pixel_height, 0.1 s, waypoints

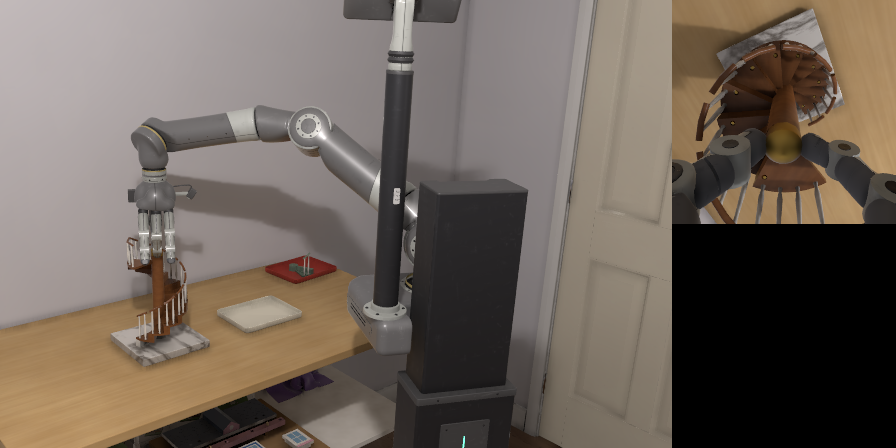R -433 600 1750, 0 100 0, 26 0 -97, 23, tips 0 -25 175, 30 118 162, 0 21 177, -30 119 162. Base. Camera 873, 1 29 96, 100 -4 0

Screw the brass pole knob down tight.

R156246273500592500486t500522491i500487508m500466484r500488508 B500500500
